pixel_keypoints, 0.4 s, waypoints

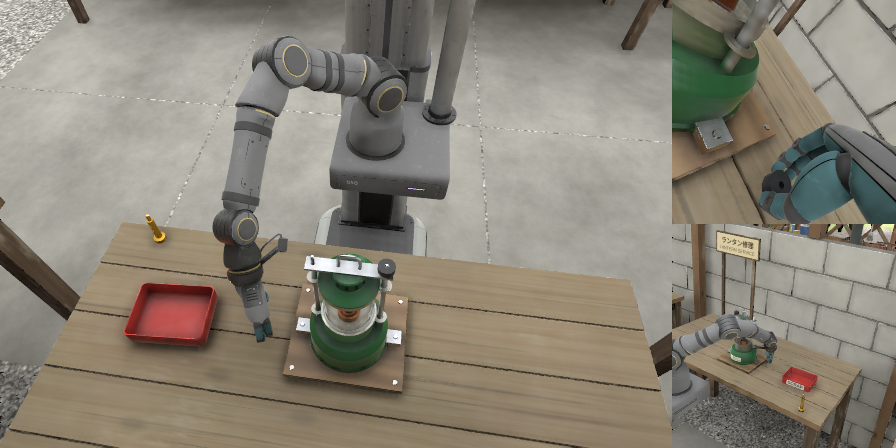R -140 199 875, 2 60 80, 20 78 -59, 19, tips 14 24 104, 18 54 105, 3 55 105. Base. Camera 868, -2 -60 -80

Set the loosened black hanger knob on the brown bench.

R422620536431651527432668538t499511497i499495498m500493497 B500500500
